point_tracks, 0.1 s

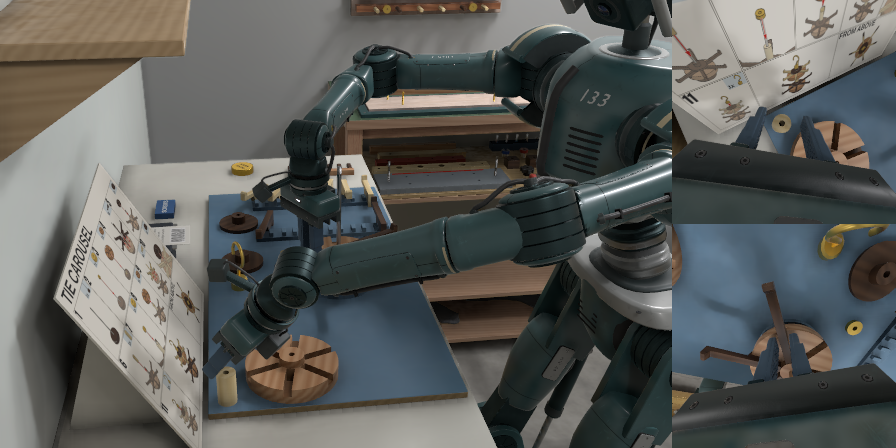R -43 47 1403, 2 88 47, -62 -36 70, 17. L -156 188 1127, -52 59 62, 51 -37 78, 48. Base. Camera 756, 1 -90 -44
0: (308.1, 187.7, 1.347)
1: (316.6, 253.9, 1.390)
2: (304.0, 245.8, 1.416)
10: (263.8, 313.1, 1.053)
11: (238.7, 345.2, 1.154)
12: (208.7, 369.7, 1.101)
base: (0.000, 0.000, 0.000)

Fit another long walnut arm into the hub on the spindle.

0: (301.6, 174.4, 1.359)
1: (310.6, 240.2, 1.403)
2: (297.0, 233.0, 1.427)
10: (264.0, 313.1, 1.052)
11: (238.8, 345.2, 1.154)
12: (208.8, 369.7, 1.100)
